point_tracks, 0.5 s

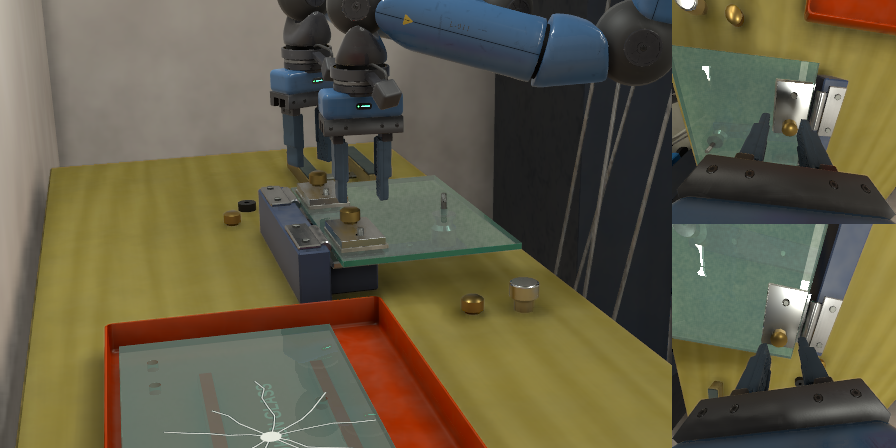R -36 -98 1466, 3 96 29, -82 19 -54, 40. L 32 -42 1271, 2 96 29, -99 6 -13, 40. Base. Camera 454, -3 -96 -30
0: (306.2, 68.6, 1.431)
1: (326.9, 150.5, 1.482)
2: (291.6, 157.1, 1.450)
10: (359.2, 91.0, 1.235)
11: (336.7, 190.1, 1.267)
12: (384.8, 187.1, 1.275)
base: (0.000, 0.000, 0.000)

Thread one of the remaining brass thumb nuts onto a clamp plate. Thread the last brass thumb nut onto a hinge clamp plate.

0: (278.8, 64.7, 1.446)
1: (296.6, 145.0, 1.503)
2: (267.9, 153.1, 1.460)
10: (391.1, 94.7, 1.201)
11: (370.6, 198.7, 1.224)
12: (413.6, 190.9, 1.250)
